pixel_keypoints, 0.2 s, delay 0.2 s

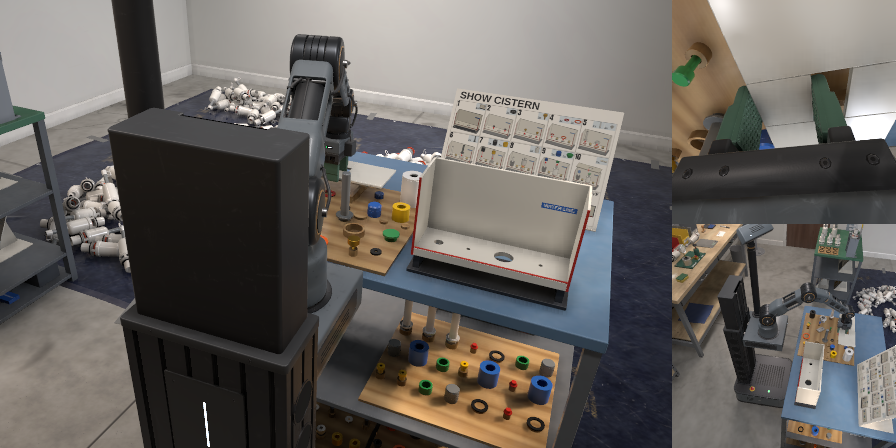R 0 -135 1536, -3 88 48, 40 -43 81, 46. Base. Camera 701, 3 -87 -48

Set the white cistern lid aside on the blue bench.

R523333468518407472525395467 B500500500
